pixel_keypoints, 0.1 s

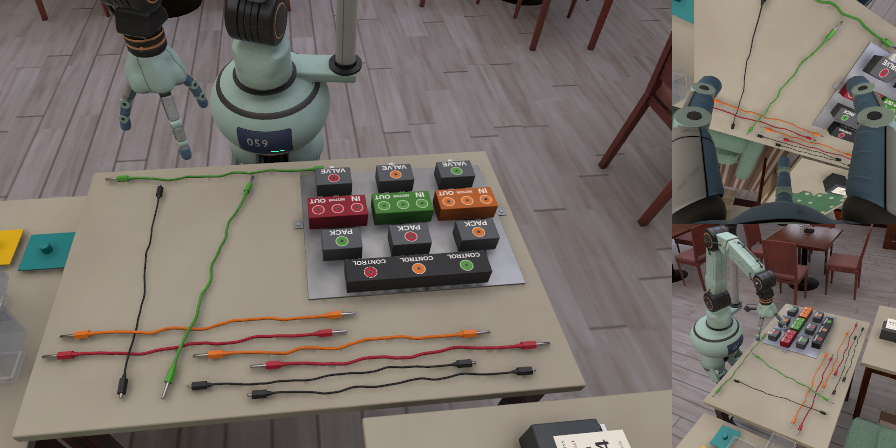R -292 -177 884, -1 65 76, 100 3 -1, 142, tips 0 -82 147, 71 41 147, -71 41 147. Base. Camera 884, 1 -65 -76

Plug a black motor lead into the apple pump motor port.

R318261500 B503534500
